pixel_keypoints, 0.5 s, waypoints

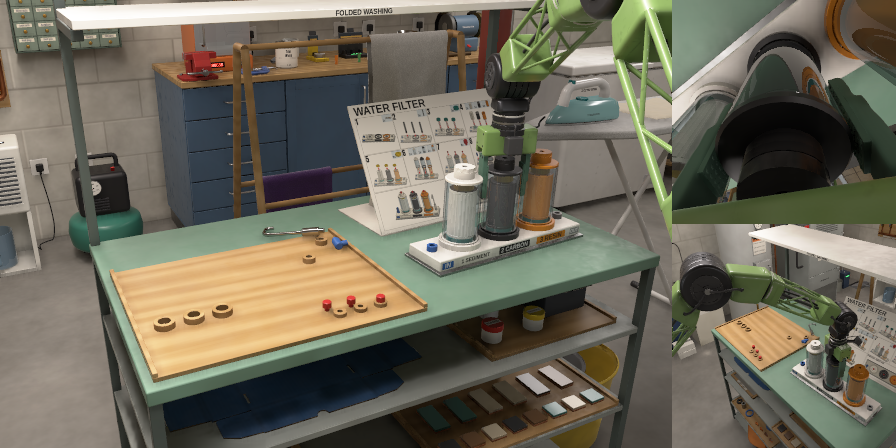R 345 -66 1407, 0 93 37, 98 -7 16, 73. Base. Camera 592, 0 -93 -38

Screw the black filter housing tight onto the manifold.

R668369500645447521682459478 B500500500
